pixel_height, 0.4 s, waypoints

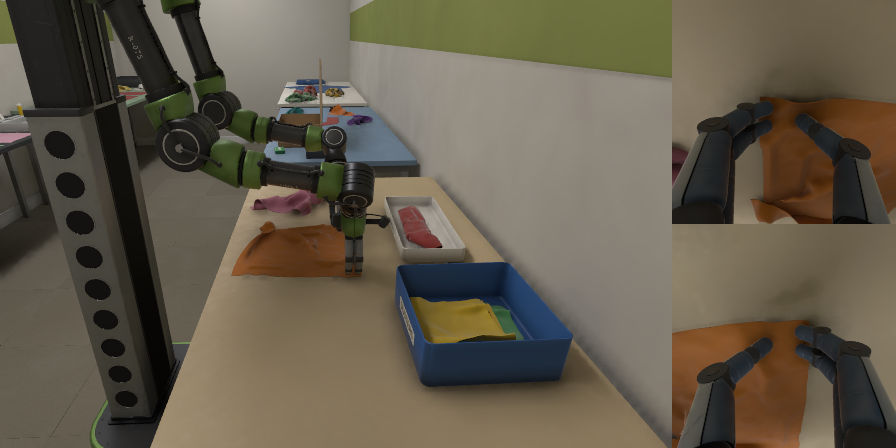R 39 506 904, 0 100 0, 5 0 -100, 24, tips 0 -21 145, 12 20 147, -12 20 147. L 6 506 1151, 0 100 0, 16 0 -99, 24, tips 0 21 146, 12 -20 147, -12 -20 147. Base. Camera 524, 0 40 91, 100 0 0

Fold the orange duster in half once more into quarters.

R351265014500500500501t500500501i500500500m500500501 L337223014t500500500i500500500m500500500 B500500500
